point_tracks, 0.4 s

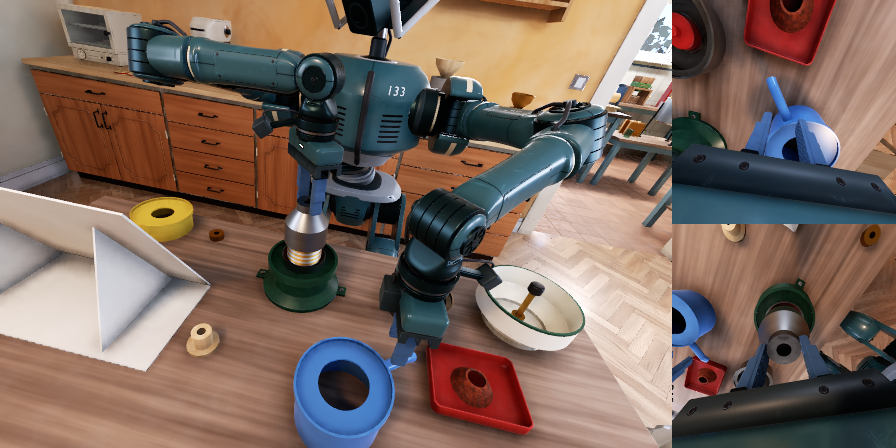R -49 -42 551, -13 83 54, -50 -53 69, 43. L 90 172 433, -13 83 55, -11 54 -84, 34. Base. Camera 481, 13 -83 -54
0: (314.4, 135.8, 0.486)
1: (316.0, 208.9, 0.529)
2: (300.9, 192.5, 0.572)
10: (421.4, 282.7, 0.367)
11: (399.0, 359.7, 0.410)
12: (396.4, 327.0, 0.455)
base: (0.000, 0.000, 0.000)

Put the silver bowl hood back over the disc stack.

0: (313.0, 150.1, 0.499)
1: (313.6, 218.8, 0.546)
2: (301.1, 204.6, 0.583)
10: (421.3, 282.2, 0.367)
11: (409.4, 358.2, 0.414)
12: (386.4, 327.5, 0.452)
